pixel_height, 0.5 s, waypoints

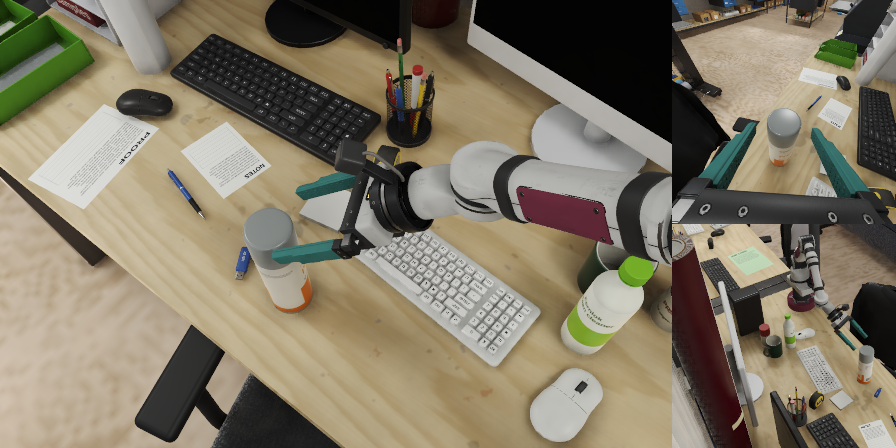R -95 539 338, -79 57 22, 27 0 96, 80. Camera 766, -7 85 53, 100 9 0

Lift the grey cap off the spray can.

R275230196500500500500
